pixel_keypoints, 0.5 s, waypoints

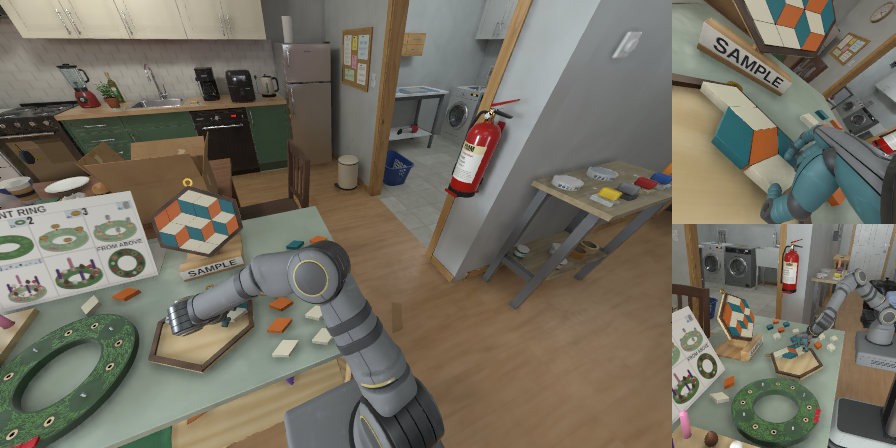R -302 264 664, -4 77 64, 20 -62 76, 22, tips 13 15 91, 14 61 92, 5 38 54. Base. Camera 1449, 0 -78 -63

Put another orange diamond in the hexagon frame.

R387591480394639477403616488t500496500i499506500m500499504 B500500500
